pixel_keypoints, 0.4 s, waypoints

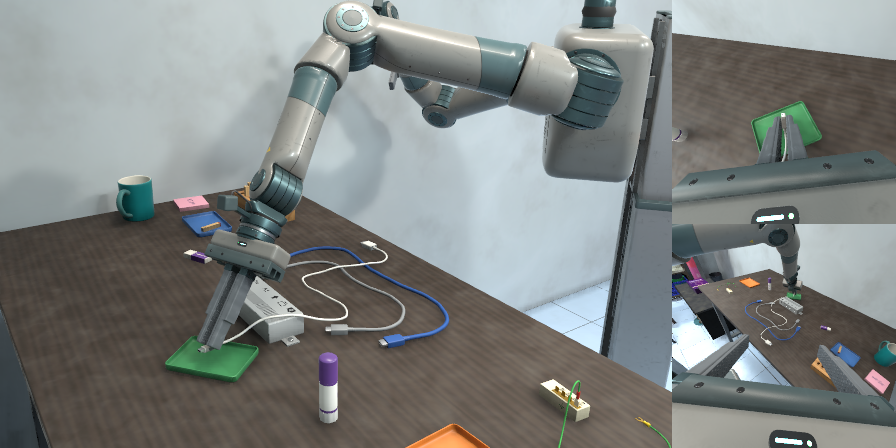R 66 -337 1582, -21 79 -58, -96 -5 28, 128. L -193 177 1019, -37 90 -26, -84 -20 51, 10. Camera 1369, 0 -93 -36

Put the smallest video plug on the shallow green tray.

R535241500 L406578505370681502380686507
